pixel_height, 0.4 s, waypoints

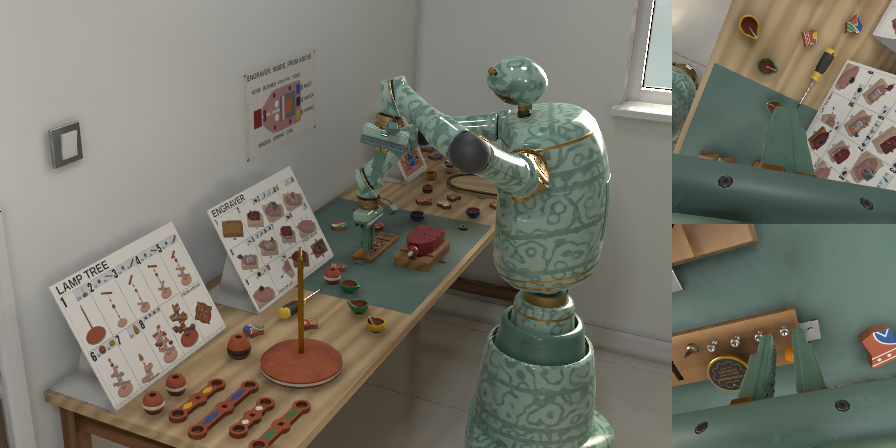R 101 1027 2374, 1 100 0, -46 0 -89, 17. L 101 703 2061, -23 96 -14, -95 -20 22, 0. Base. Camera 1079, 0 38 93, 100 -1 0

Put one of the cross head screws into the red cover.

R367251030500501500500 L375174375500500500501
